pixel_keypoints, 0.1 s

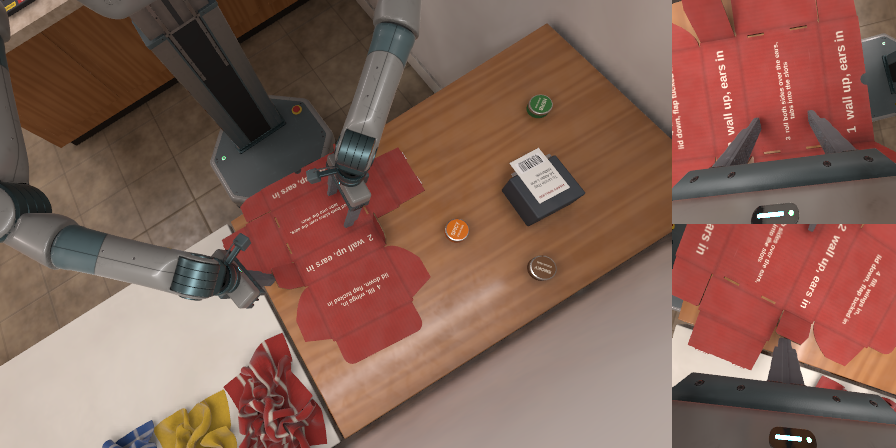R -163 136 897, 33 17 93, 67 65 -36, 0. L 12 -44 960, -11 39 92, -44 -85 30, 88. Base. Camera 922, -16 -26 -95

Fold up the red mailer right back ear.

R406576489436571487441580487 L511443514494448514514502512 B500500500
